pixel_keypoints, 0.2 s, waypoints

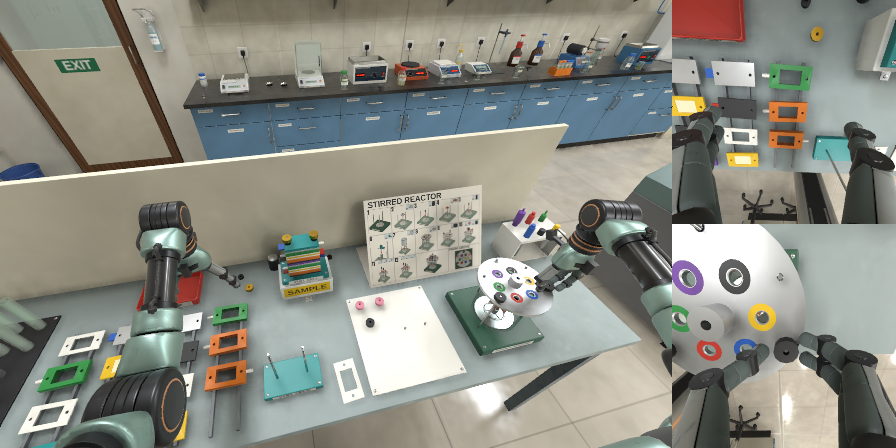R 555 159 718, 0 74 67, 97 -17 18, 32, tips 0 -25 145, 12 24 147, -12 24 146. L -332 164 699, 0 74 68, 98 -15 16, 126, tips 0 75 145, 12 -74 147, -12 -74 147. Base. Head -12 42. Camera 795, 0 -74 -67

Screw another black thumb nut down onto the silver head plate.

R738544498707600483714581513t500500500i500500500m500500500 L352549500 B500500500
